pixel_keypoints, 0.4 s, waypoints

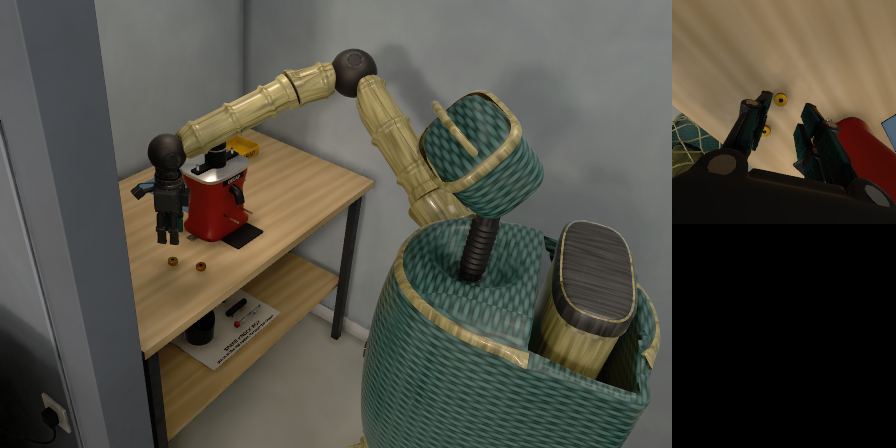R -419 19 1447, -14 79 60, -1 -60 80, 40. Base. Camera 991, 10 -81 -57

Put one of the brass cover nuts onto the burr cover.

R333491534335559531338537531 B500500500
